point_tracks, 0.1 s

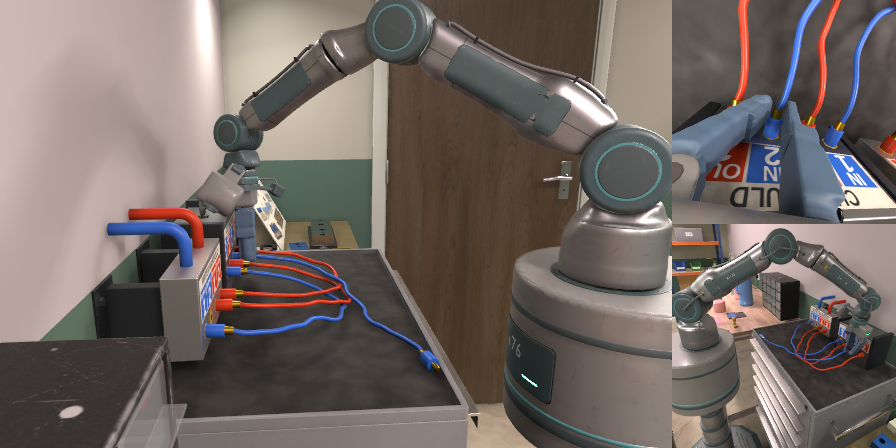R -181 66 1058, 6 99 10, 8 10 -99, 17. Camera 1336, 0 -97 -24
0: (242.6, 196.6, 1.046)
1: (247.7, 253.6, 1.077)
2: (246.0, 256.5, 1.040)

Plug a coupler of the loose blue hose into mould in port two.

0: (240.5, 196.0, 1.044)
1: (244.1, 253.5, 1.072)
2: (242.8, 255.9, 1.042)
